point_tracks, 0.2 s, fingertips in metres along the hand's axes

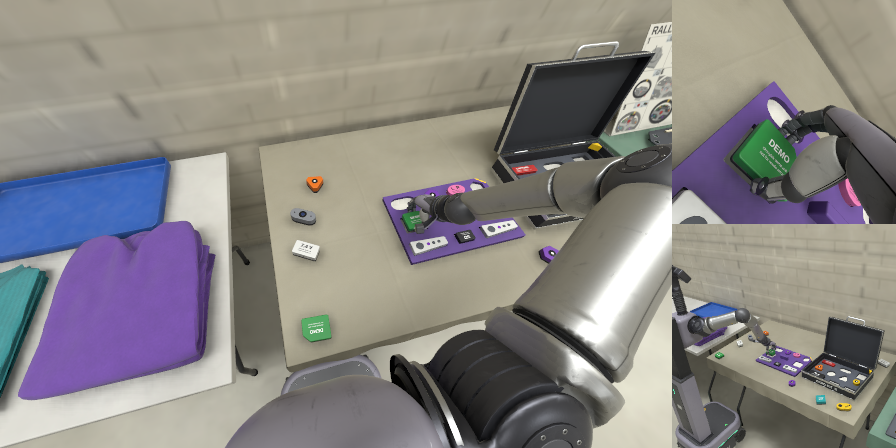R 235 -15 751, 0 54 84, -25 -82 52, 49, tips 13 8 105, 20 69 105, 5 69 105, -8 35 47. Base. Head -14 57. Camera 662, 0 -54 -84
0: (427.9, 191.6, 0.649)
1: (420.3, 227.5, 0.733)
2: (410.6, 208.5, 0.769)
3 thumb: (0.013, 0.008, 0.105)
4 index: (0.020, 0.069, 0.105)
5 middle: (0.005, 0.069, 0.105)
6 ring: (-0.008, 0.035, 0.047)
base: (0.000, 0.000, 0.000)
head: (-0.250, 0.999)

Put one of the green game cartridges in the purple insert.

0: (426.4, 194.4, 0.660)
1: (417.9, 227.4, 0.747)
2: (410.5, 212.6, 0.775)
3 thumb: (0.014, 0.027, 0.102)
4 index: (0.019, 0.060, 0.104)
5 middle: (0.005, 0.062, 0.103)
